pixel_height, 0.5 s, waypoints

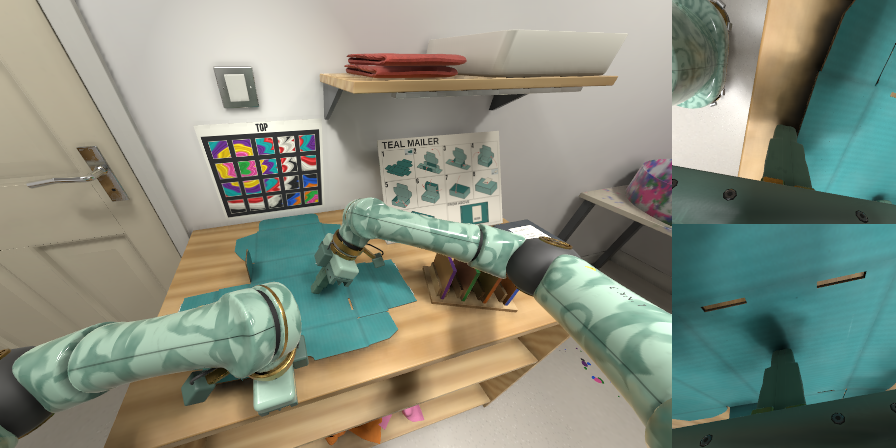R -45 427 336, -49 86 -12, 26 2 -97, 0. L -89 428 154, -3 99 13, -27 -13 96, 0. Base. Head -15 36. Camera 446, 0 59 81, 100 0 0

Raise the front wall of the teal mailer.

R316289010499500499501 L278343052500500500501 B500500500
